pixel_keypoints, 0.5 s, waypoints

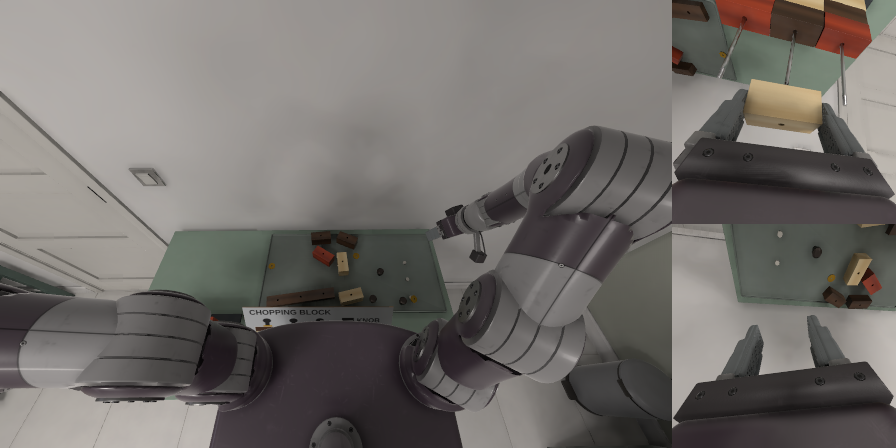R 304 25 704, -11 25 96, -95 25 -18, 56. L -513 226 604, 2 2 100, -100 4 2, 85. Base. Head 0 54. Camera 943, 0 -58 -81

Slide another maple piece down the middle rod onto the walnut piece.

R628495501614506500591516500 L268668589292642569328641574 E501500
